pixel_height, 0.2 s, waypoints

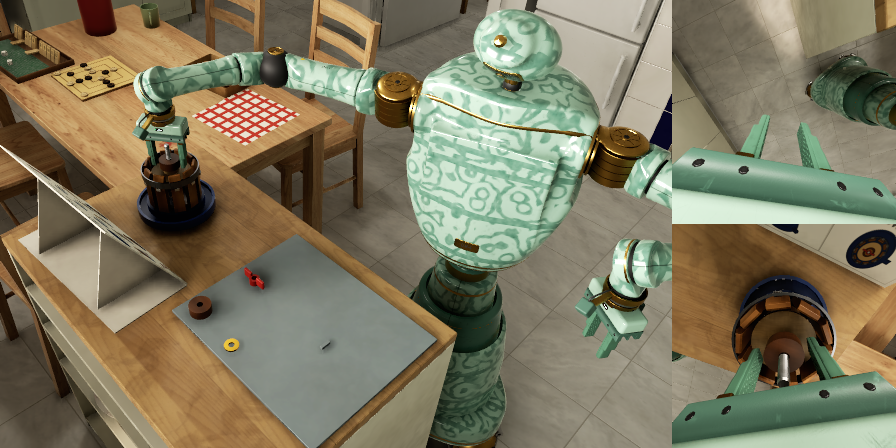R -383 879 1209, 0 100 1, -99 0 12, 62. L 522 884 685, -1 100 0, -19 0 98, 40. Base. Camera 1033, 2 66 75, 100 -4 0

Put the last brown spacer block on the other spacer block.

R167155171 B500500500
